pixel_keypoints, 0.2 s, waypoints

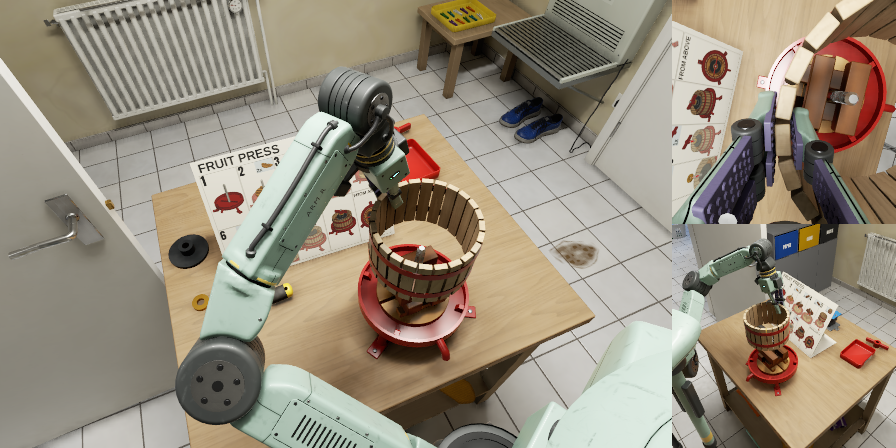R 97 -48 709, 30 41 86, 55 67 -51, 10. Base. Camera 857, -4 -60 -80

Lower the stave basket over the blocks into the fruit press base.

R549406561561456545567467551 B500500500
